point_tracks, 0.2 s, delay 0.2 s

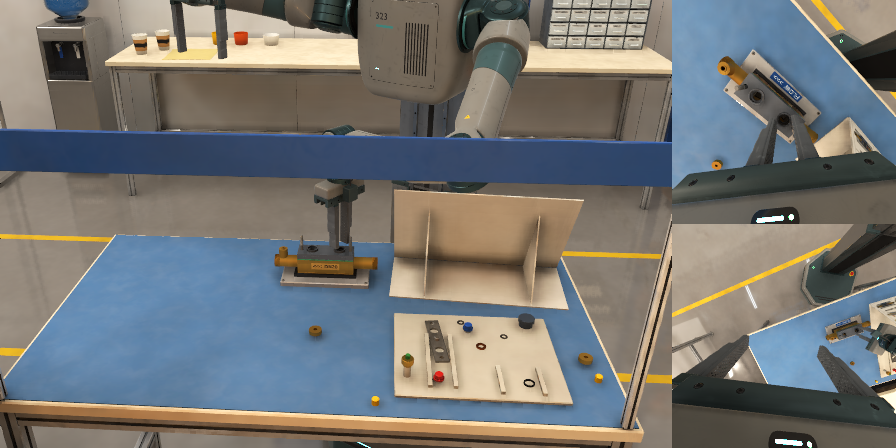R -339 -439 1689, 0 89 45, 83 25 -49, 128. L 9 41 1662, 0 89 45, 69 -33 64, 28. Base. Camera 889, 0 -89 -45
0: (196.2, -0.2, 1.635)
1: (179.8, 45.9, 1.726)
2: (222.9, 52.9, 1.653)
10: (338.8, 195.6, 1.608)
11: (345.3, 236.2, 1.678)
12: (331.9, 242.8, 1.647)
base: (0.000, 0.000, 0.000)

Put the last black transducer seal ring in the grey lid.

0: (196.2, -0.2, 1.635)
1: (179.8, 45.9, 1.726)
2: (222.8, 52.9, 1.653)
10: (346.5, 163.8, 1.549)
11: (353.1, 207.1, 1.620)
12: (339.1, 214.0, 1.586)
